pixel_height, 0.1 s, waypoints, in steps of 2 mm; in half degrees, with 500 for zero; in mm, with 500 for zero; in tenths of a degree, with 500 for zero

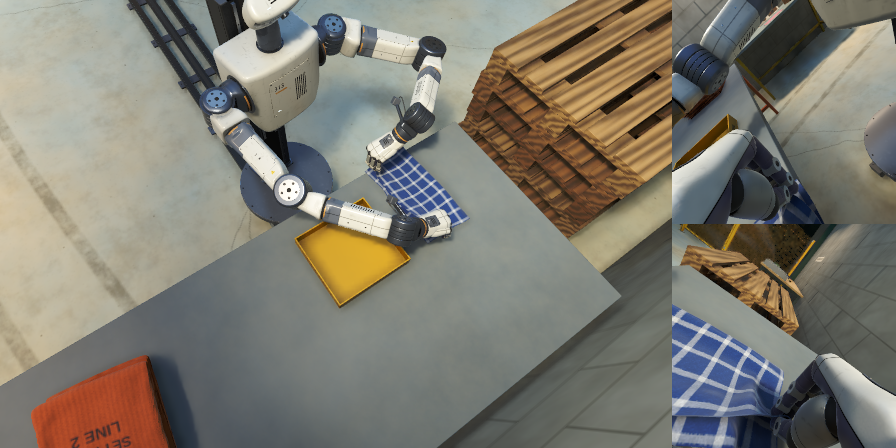R 333 1165 507, 28 95 13, 87 -31 39, 0, tips 14 35 124, 19 46 124, 4 46 125, -13 47 121, -28 50 110. L 146 1164 740, -9 99 -4, 90 10 41, 0, tips 11 -45 123, 21 -45 124, 4 -50 127, -13 -47 122, -27 -49 109. Base. Camera 2006, 2 91 40, 100 -2 0

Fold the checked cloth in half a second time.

R435225421500500500500t504518494i500490496m500496498r500500500l500500500 L372161421500500500500t506486495i499505498m501508496r500499500l500500500 B500500500
